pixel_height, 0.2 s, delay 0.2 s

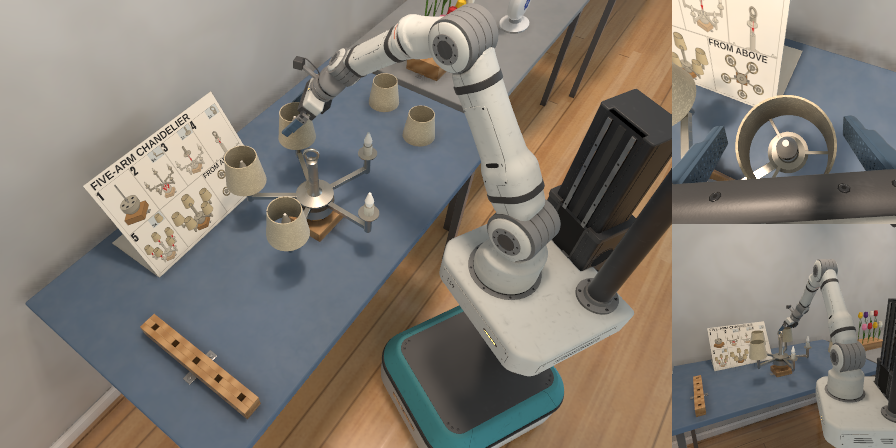R -134 919 1069, -64 76 11, 17 0 99, 110. Base. Camera 1157, -2 79 61, 100 2 0

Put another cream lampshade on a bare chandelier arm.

R296092299500511500500
